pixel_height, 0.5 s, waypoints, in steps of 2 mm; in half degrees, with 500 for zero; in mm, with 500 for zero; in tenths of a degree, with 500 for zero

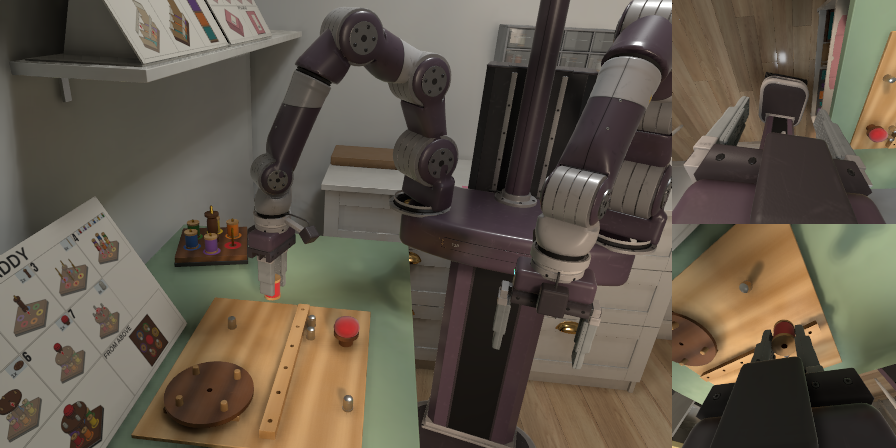R -103 500 830, 0 100 -1, 41 1 91, 31. L 298 422 558, 0 100 0, -93 0 36, 94. Base. Camera 1377, 2 41 91, 100 -4 0

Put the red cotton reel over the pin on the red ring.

R244232448502494501469 L536345478500500500500
